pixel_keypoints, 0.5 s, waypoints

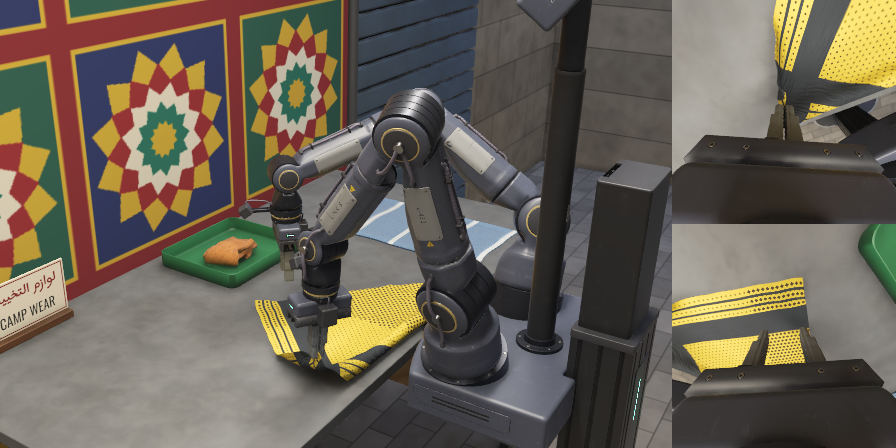R -107 101 1840, 0 92 39, -20 -38 90, 44. L -36 236 1571, -6 90 42, 89 -14 43, 3. Base. Camera 1714, 1 -92 -39

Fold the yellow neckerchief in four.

R425505507429588510423571505 L483603500486684501472689499 B500500500
